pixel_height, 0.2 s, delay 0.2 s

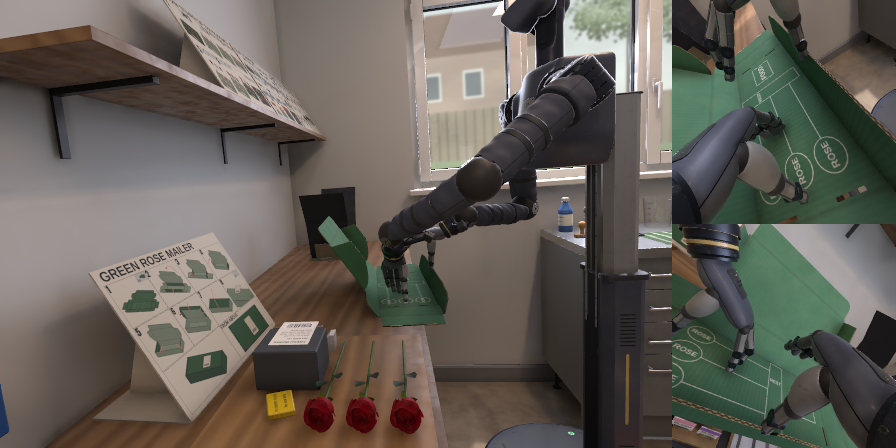R 232 306 1270, -39 92 6, -91 -39 16, 96, tips 11 -11 123, 21 105 124, 4 106 125, -12 107 122, -28 104 102. L 176 372 1163, 8 100 -6, -7 -5 -100, 89, tips 15 6 125, 21 -99 126, 4 -98 125, -13 -100 122, -28 -100 105. Base. Camera 393, -1 13 99, 100 8 0

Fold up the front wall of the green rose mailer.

R413264078501501500500t509496499i500500500m500500500r500500500l500500500 L404297008494501498497t500499500m501505502l500500500 B500500500
